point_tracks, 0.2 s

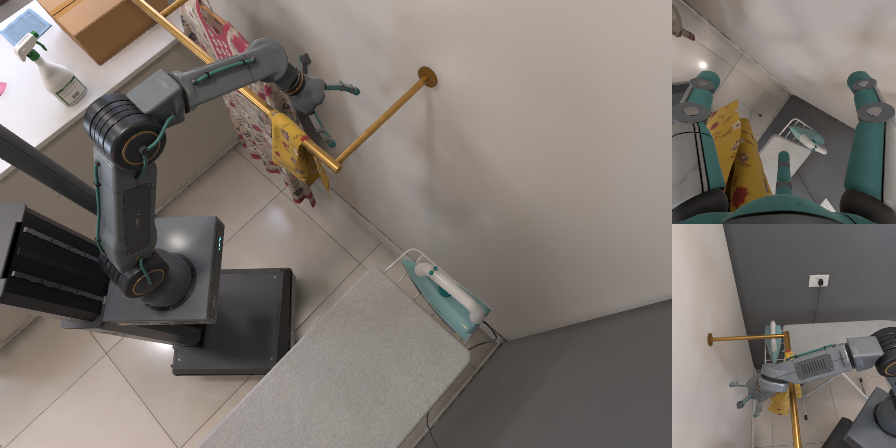R -12 -281 1062, 53 22 82, 74 36 -57, 142, tips 0 -82 146, 71 41 147, -71 41 147. Camera 2085, -7 -34 -94
0: (302.5, 90.1, 0.964)
1: (307.9, 106.5, 1.108)
2: (354.7, 119.5, 1.016)
3: (0.000, -0.082, 0.146)
4: (0.071, 0.041, 0.147)
5: (-0.071, 0.041, 0.147)

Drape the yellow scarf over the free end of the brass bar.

0: (300.4, 84.2, 0.943)
1: (307.0, 101.6, 1.088)
2: (354.2, 114.1, 0.994)
